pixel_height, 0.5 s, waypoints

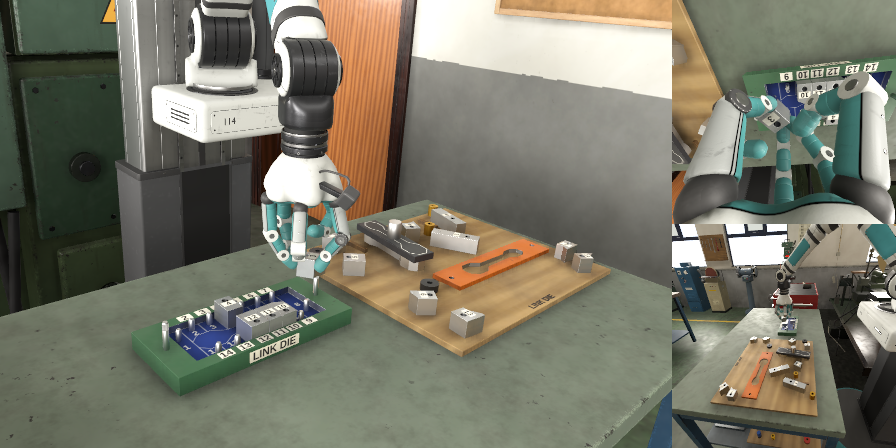R -28 350 758, 1 100 1, -95 0 31, 18, tips 0 -27 147, 26 -8 108, 5 8 147, -9 11 146, -25 -9 108. Base. Camera 457, 2 36 93, 100 -6 0

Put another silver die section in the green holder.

R213271094500576501485t500509496i500500500m496493496r503495497l500500500 B500500500
